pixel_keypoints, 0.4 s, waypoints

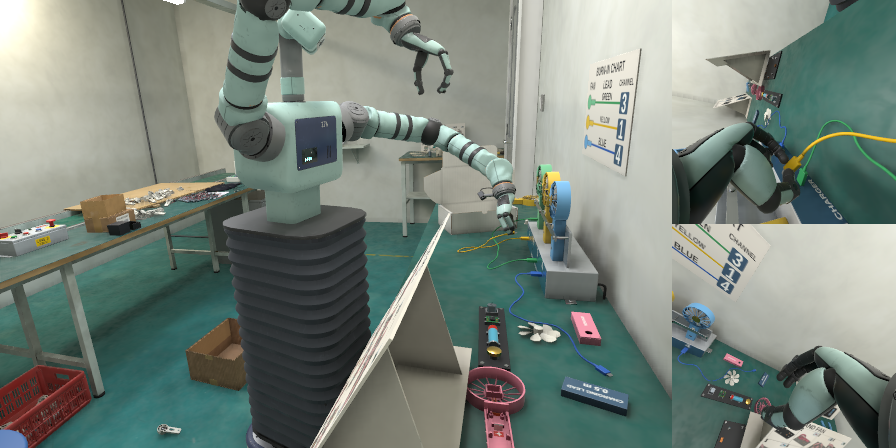R 201 -284 860, 6 96 27, 74 13 -66, 35, tips 12 15 104, 18 63 106, 4 63 105. L 515 28 1195, 42 91 5, 49 -27 83, 2, tips 13 -27 91, 16 -47 92, 5 -38 52. Base. Camera 485, -7 -96 -27

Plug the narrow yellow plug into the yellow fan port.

R594204498585298497605296502t500500500i500500500 L644468491654527486651530495t504481488i503518486m500500500 B500500500
